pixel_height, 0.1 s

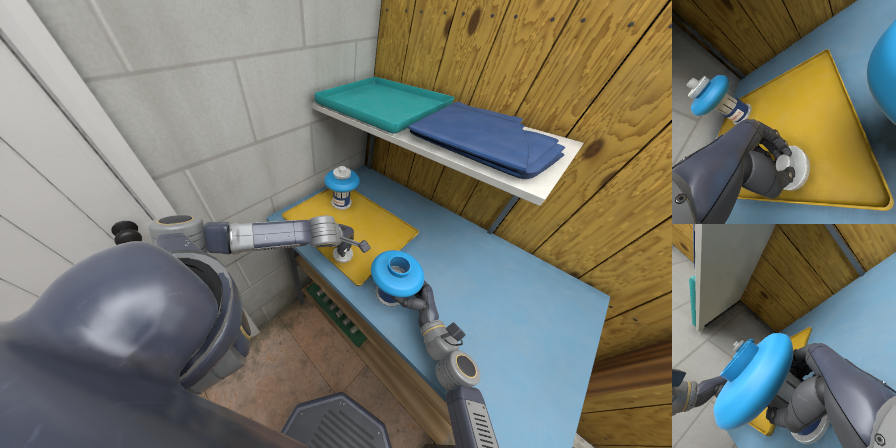R 171 576 324, -78 10 62, 62 -1 78, 53, tips 15 12 124, 21 80 125, 4 80 125, -12 85 122, -28 79 109. L 28 611 461, 0 100 0, -41 0 -91, 17, tips 16 -34 123, 22 -63 125, 3 -68 126, -13 -61 122, -27 -63 109. Base. Camera 647, 0 72 69, 100 0 0

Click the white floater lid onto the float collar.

R395281071500500500485t501536491i499483497m500489498r500494500l500497500 L344244070500500500485t503472487i498517493m502517493r500500500l500499500 B500500500
